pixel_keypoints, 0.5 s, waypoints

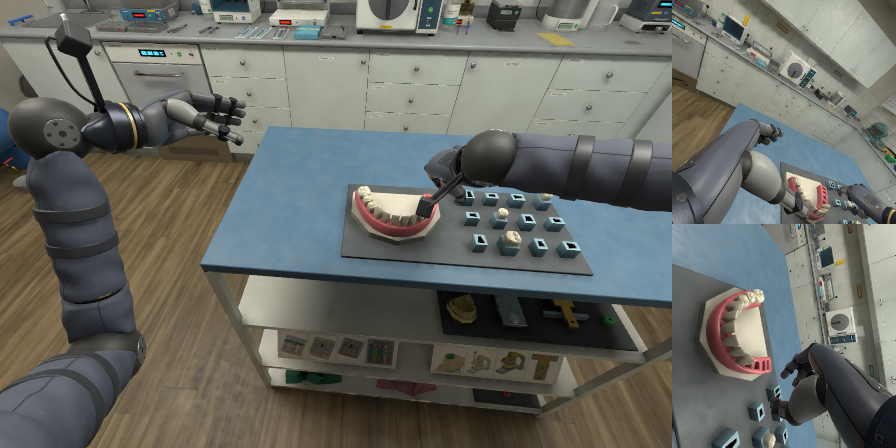R 232 -63 620, 45 42 79, -46 -65 61, 18, tips 15 24 124, 15 71 126, 6 43 74, -10 40 66, -22 39 59. L -159 -164 485, 92 12 36, 20 67 -72, 96, tips 15 12 123, 21 -106 124, 4 -106 125, -13 -107 122, -28 -104 102. Camera 525, 0 -69 -72

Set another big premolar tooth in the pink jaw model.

R662383580675456533670442530t500500500i499500500m500500500r500501500l500500499 L315316499
